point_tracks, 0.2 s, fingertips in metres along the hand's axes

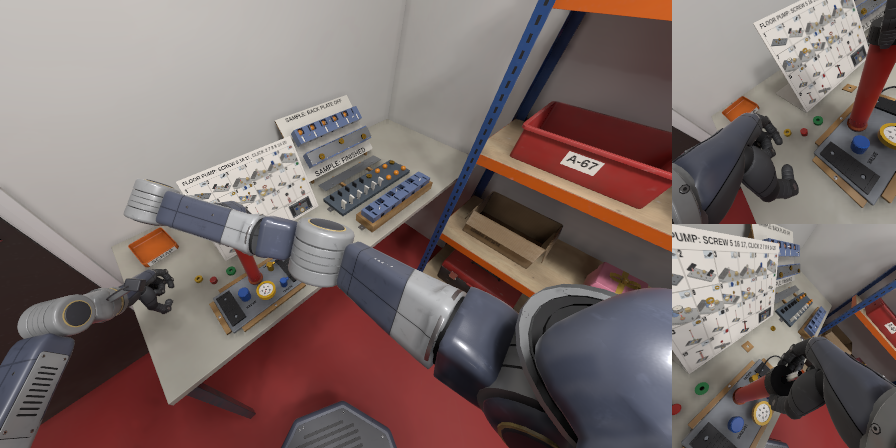R -259 28 647, 0 67 74, 58 -60 55, 39, tips 15 18 124, 24 73 126, 6 72 125, -10 40 64, -21 39 58. L -424 186 649, 32 55 77, 34 69 -63, 19, tips 17 -23 106, 17 -71 108, 6 -43 74, -10 -40 66, -21 -39 60. Base. Camera 1498, 0 -67 -74
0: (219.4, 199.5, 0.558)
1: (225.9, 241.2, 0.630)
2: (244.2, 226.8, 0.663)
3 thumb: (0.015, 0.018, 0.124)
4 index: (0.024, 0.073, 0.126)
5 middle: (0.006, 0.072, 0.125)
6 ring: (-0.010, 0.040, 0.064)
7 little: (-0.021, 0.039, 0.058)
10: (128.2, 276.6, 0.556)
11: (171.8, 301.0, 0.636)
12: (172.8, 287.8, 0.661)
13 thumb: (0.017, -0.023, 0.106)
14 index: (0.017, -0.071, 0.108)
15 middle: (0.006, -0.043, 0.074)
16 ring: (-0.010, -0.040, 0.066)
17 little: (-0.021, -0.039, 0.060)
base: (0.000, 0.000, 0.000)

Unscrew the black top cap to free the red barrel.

0: (219.1, 198.2, 0.556)
1: (228.8, 238.6, 0.632)
2: (241.1, 227.2, 0.658)
3 thumb: (0.018, 0.054, 0.112)
4 index: (0.022, 0.054, 0.121)
5 middle: (0.006, 0.054, 0.119)
6 ring: (-0.010, 0.040, 0.061)
7 little: (-0.020, 0.039, 0.055)
10: (128.0, 276.7, 0.556)
11: (171.6, 301.1, 0.636)
12: (172.7, 287.9, 0.661)
13 thumb: (0.016, -0.022, 0.107)
14 index: (0.017, -0.072, 0.108)
16 ring: (-0.010, -0.040, 0.065)
